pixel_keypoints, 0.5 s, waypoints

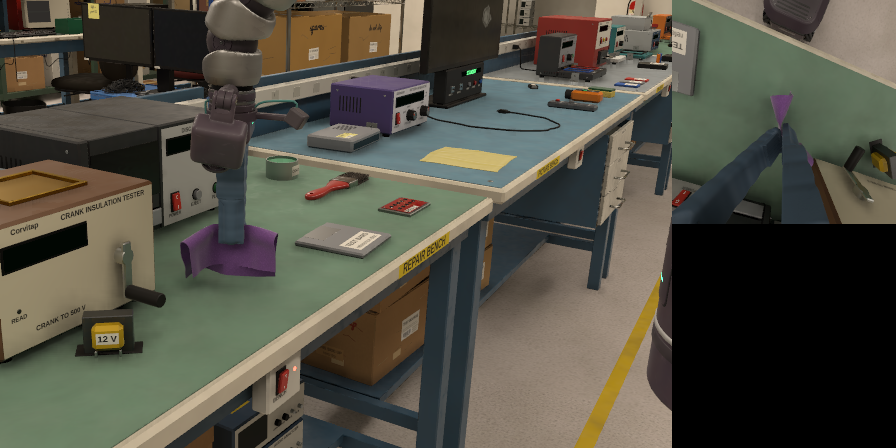R -150 15 1147, -4 95 30, 2 30 -95, 2. Camera 450, 4 -95 -31

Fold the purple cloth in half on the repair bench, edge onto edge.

R396393500396511498395517502
